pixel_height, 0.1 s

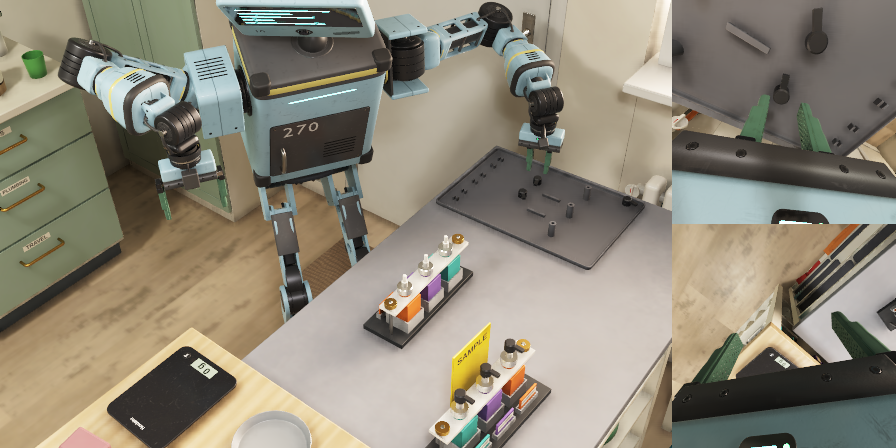R -363 1037 1359, 0 100 0, 95 0 30, 110. L 478 1303 1812, 0 100 0, -92 0 40, 35. Base. Camera 1362, -4 63 78, 100 6 0

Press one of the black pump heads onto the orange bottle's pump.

R195206324 L537166058500499499500 B500500500
